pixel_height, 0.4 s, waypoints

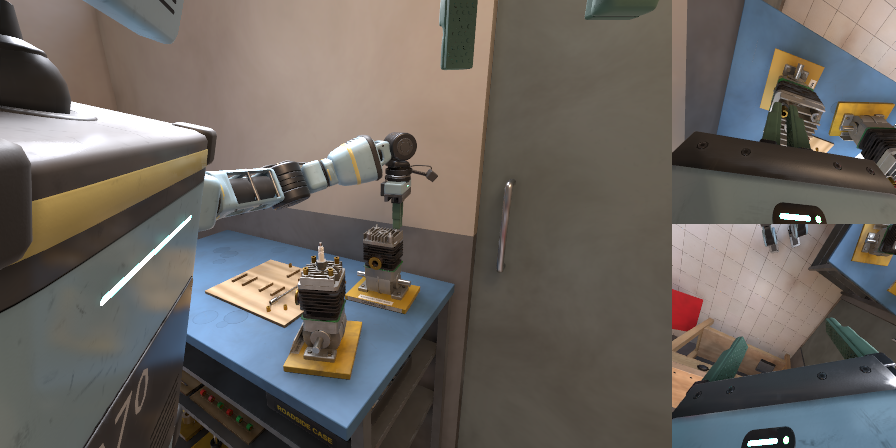R 95 -44 195, 0 100 0, -14 0 99, 110. L 158 272 863, -1 100 0, -40 0 -92, 9. Base. Camera 489, -1 30 96, 100 4 0

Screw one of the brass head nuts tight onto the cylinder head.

R513025533 L396223215499601500491 B500500500
